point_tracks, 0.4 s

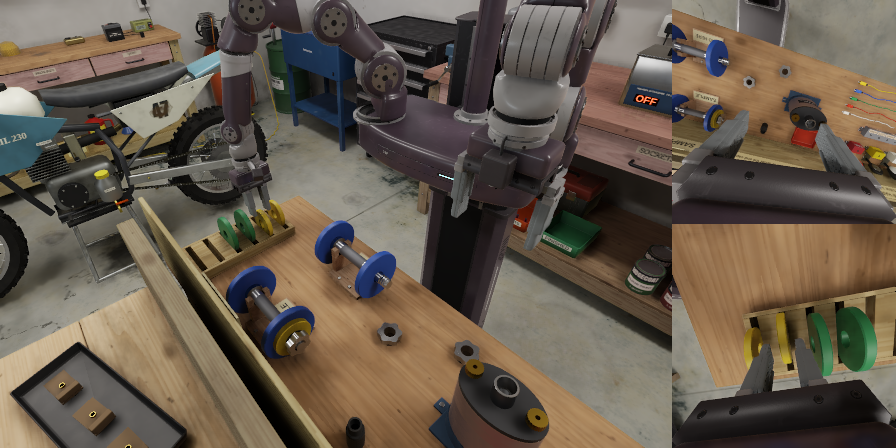R -209 -43 1067, 14 84 53, -77 43 -47, 32. L 213 -4 525, 5 78 62, 71 41 -57, 94. Base. Camera 1554, -5 -78 -62
0: (247.3, 166.9, 1.003)
1: (266.8, 203.3, 1.079)
2: (250.2, 211.0, 1.054)
10: (515.2, 138.1, 0.450)
11: (536.4, 238.2, 0.492)
12: (456.1, 203.6, 0.557)
base: (0.000, 0.000, 0.000)

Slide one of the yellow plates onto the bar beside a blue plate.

0: (248.7, 172.9, 1.014)
1: (267.8, 208.7, 1.088)
2: (251.4, 216.4, 1.063)
10: (514.8, 138.0, 0.450)
11: (536.1, 238.1, 0.492)
12: (455.9, 203.5, 0.557)
